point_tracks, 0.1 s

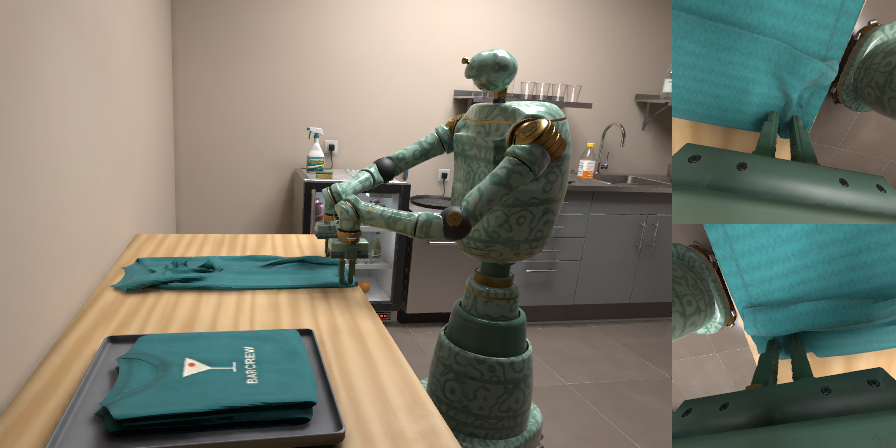R -15 114 1655, -5 97 24, -98 0 -22, 16. L 29 164 1461, -6 97 24, 97 1 23, 16. Base. Camera 523, 5 -97 -24
0: (332.4, 222.4, 1.626)
1: (335.8, 257.3, 1.659)
2: (325.2, 257.5, 1.651)
10: (347.7, 239.5, 1.433)
11: (350.9, 278.7, 1.465)
12: (339.0, 279.0, 1.457)
base: (0.000, 0.000, 0.000)

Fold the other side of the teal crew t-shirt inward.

0: (332.9, 223.2, 1.627)
1: (337.8, 258.0, 1.661)
2: (324.1, 258.3, 1.651)
10: (348.4, 240.1, 1.433)
11: (353.9, 279.2, 1.467)
12: (337.4, 279.5, 1.456)
